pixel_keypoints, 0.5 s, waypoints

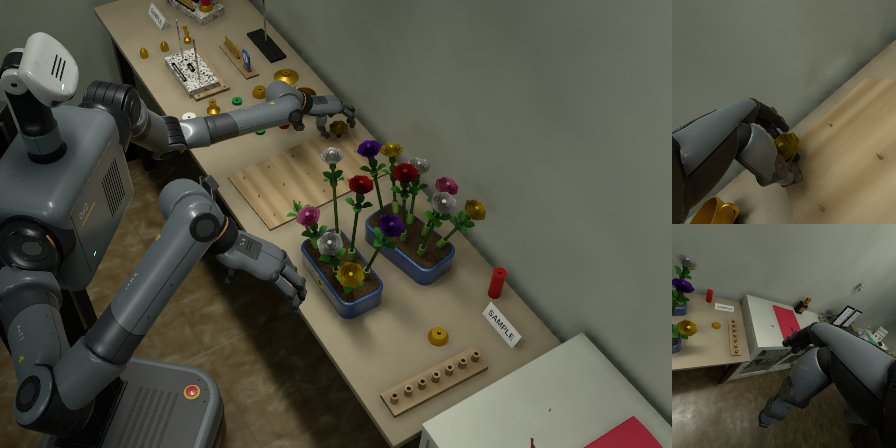R -119 103 1328, -1 65 76, 98 15 -12, 96, tips 17 -13 122, 29 106 123, 6 107 125, -18 107 121. L 7 -273 2260, 28 53 80, -88 47 0, 59, tips 17 -9 124, 27 -84 125, 6 -85 125, -13 -40 67. Base. Camera 2333, 1 -65 -76

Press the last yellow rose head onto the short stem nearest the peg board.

R424522500 L489315500491363500512348500t500493500i500509500m500506500r500500500 B500500500
